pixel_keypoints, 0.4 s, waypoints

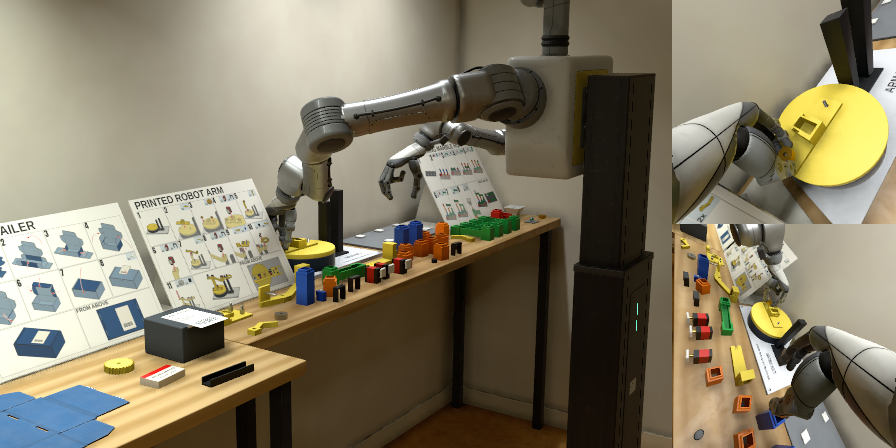R 188 -86 2525, 0 98 20, -99 3 -11, 53, tips 13 16 134, 26 85 136, 7 85 136, -11 44 71. L -142 53 2382, 0 98 18, 49 16 -86, 18, tips 16 -35 134, 26 -69 135, 6 -69 135, -11 -45 61. Base. Camera 604, 0 -98 -20

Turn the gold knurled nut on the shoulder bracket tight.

R565392500579454501551454500t500500500i500501500m500501500r500500499 L446462500448529502446526498t500489497i499505498m500505498r500499500 B500500500
